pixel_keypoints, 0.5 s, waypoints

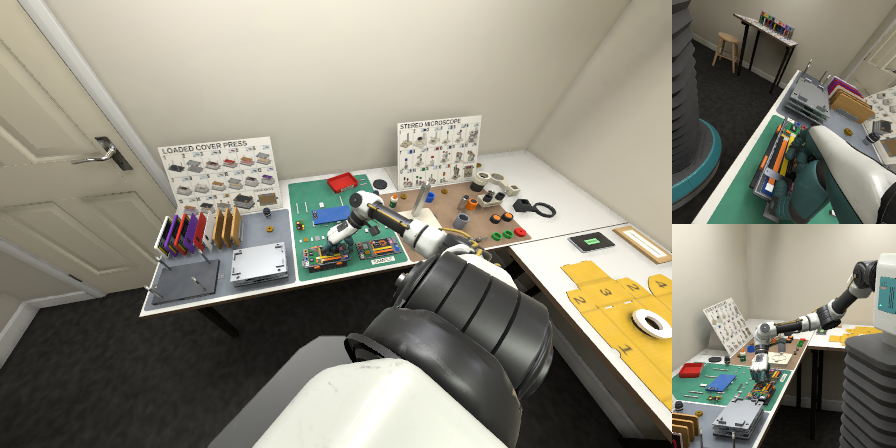R 8 114 814, -3 80 60, -98 10 -18, 17, tips 17 24 107, 17 69 108, 7 43 75, -10 40 66, -22 39 60. Base. Head -47 49. Camera 1504, 0 -65 -76

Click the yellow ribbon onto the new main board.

R496503489501542489494544492t500501500i500500500m500500499r500500500l501500499 B500500500
